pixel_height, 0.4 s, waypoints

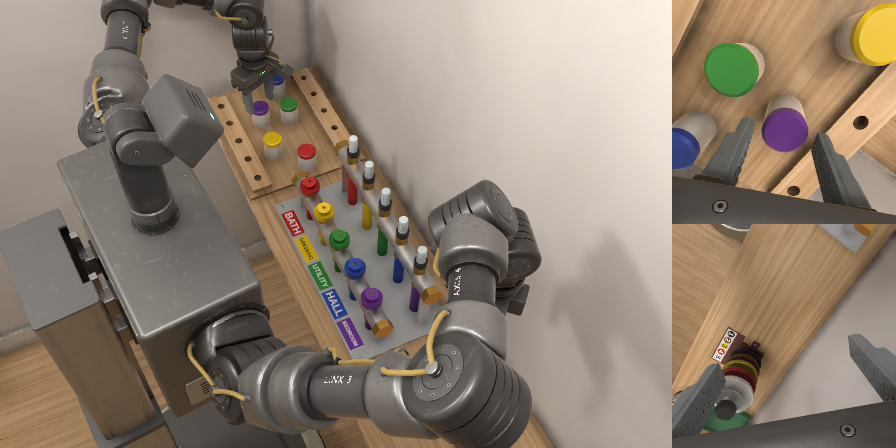R 206 1035 564, 0 100 0, 34 0 94, 110. L -193 1344 1330, 1 100 0, -67 0 -74, 52. Base. Camera 1422, -1 81 59, 100 1 0

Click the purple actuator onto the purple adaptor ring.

R482324387 L259109050500501500500 B500500500
